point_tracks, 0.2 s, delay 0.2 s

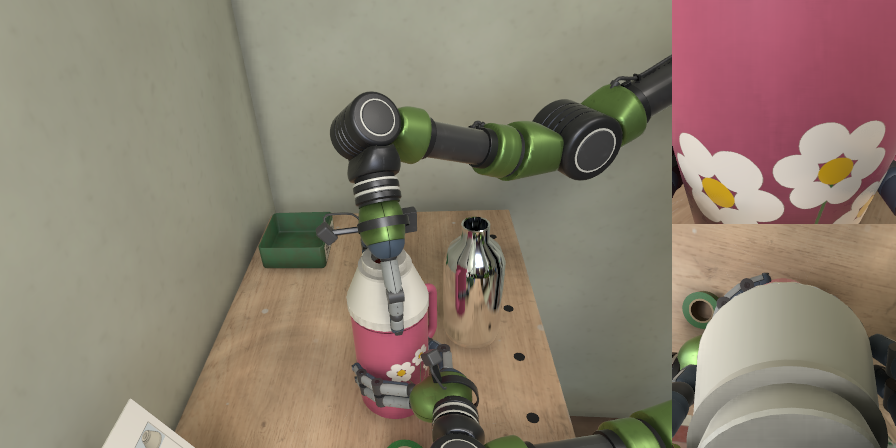R 72 98 707, 11 83 55, -15 -53 83, 110, tips 0 -63 146, 12 63 147, -12 64 147. L 92 210 780, -49 -26 83, 85 -37 38, 104, tips 0 59 146, 12 -62 146, -12 -62 146. Camera 686, -11 -83 -54
0: (380.3, 221.7, 0.640)
1: (396.4, 323.1, 0.653)
2: (375.3, 263.9, 0.761)
3: (0.000, -0.063, 0.146)
4: (0.012, 0.063, 0.147)
5: (-0.012, 0.064, 0.147)
10: (444.1, 397.8, 0.680)
11: (423.5, 337.8, 0.804)
12: (360.5, 374.7, 0.756)
13: (0.000, 0.059, 0.146)
14: (0.012, -0.062, 0.146)
15: (-0.012, -0.062, 0.146)

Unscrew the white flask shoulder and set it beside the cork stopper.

0: (380.0, 218.8, 0.639)
1: (402.4, 314.6, 0.658)
2: (369.4, 267.0, 0.750)
3: (0.000, -0.016, 0.143)
4: (0.012, 0.026, 0.147)
5: (-0.012, 0.025, 0.147)
10: (443.9, 397.9, 0.680)
11: (419.9, 340.0, 0.801)
12: (364.5, 372.5, 0.759)
13: (0.000, 0.013, 0.141)
14: (0.012, -0.024, 0.145)
15: (-0.012, -0.025, 0.145)
